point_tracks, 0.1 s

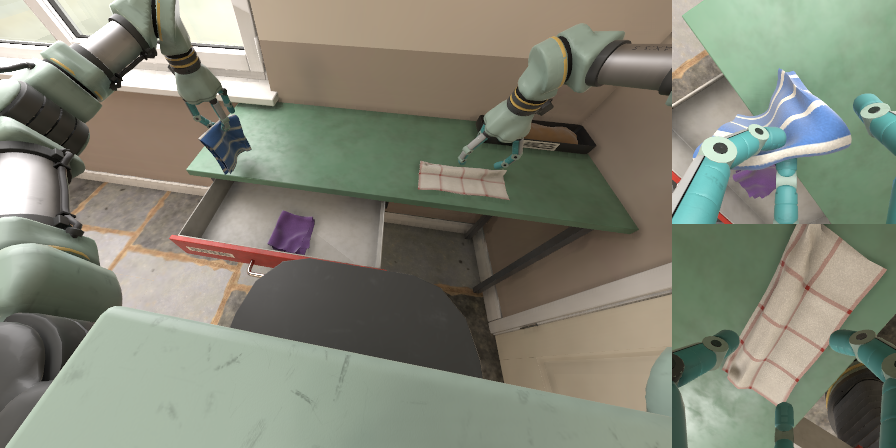R 384 -185 595, 4 37 93, -17 92 -36, 84, tips 0 -49 147, 43 25 147, -43 25 147. L -313 -268 611, 2 45 89, 17 -88 44, 42, tips 0 70 146, 9 -2 145, -8 -2 145. Base. Head 10 56. Camera 1242, 0 -55 -83
0: (510.4, 116.6, 0.483)
1: (478.3, 138.1, 0.613)
2: (480.8, 169.6, 0.576)
3: (0.000, -0.049, 0.147)
4: (0.043, 0.025, 0.147)
5: (-0.043, 0.025, 0.147)
10: (194.6, 79.6, 0.504)
11: (224.5, 117.0, 0.625)
12: (215.5, 132.6, 0.597)
13: (0.000, 0.070, 0.146)
14: (0.009, -0.002, 0.145)
15: (-0.008, -0.002, 0.145)
base: (0.000, 0.000, 0.000)
head: (0.175, 0.978)

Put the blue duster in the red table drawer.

0: (510.4, 116.6, 0.483)
1: (478.3, 138.1, 0.613)
2: (480.8, 169.7, 0.576)
3: (0.000, -0.050, 0.147)
10: (184.0, 83.5, 0.496)
11: (215.3, 122.5, 0.614)
12: (208.0, 134.6, 0.593)
14: (0.002, -0.001, 0.142)
15: (-0.001, 0.000, 0.141)
